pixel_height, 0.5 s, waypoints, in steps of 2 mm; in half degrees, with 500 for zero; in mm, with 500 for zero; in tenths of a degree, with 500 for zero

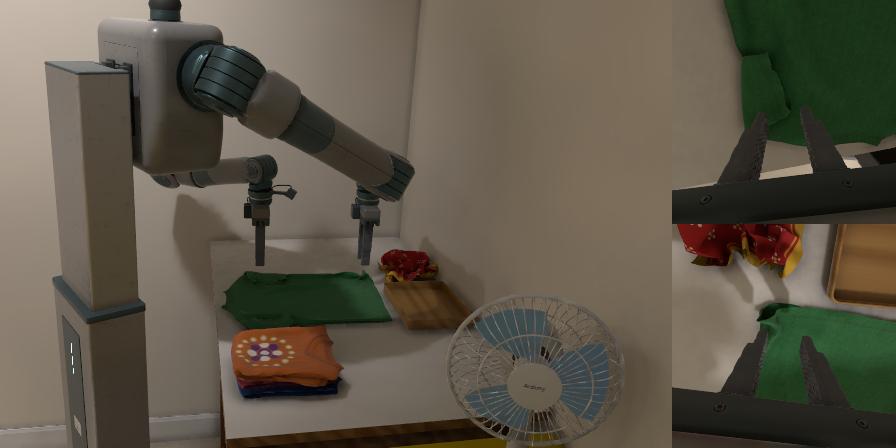R 116 676 1740, -1 100 0, 15 0 -99, 40. L -178 675 1692, 0 100 0, 13 0 -99, 40. Base. Camera 1539, 2 32 95, 100 -5 0

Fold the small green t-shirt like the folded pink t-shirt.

R362261424501501499500 L258263423500499500500 B500500500
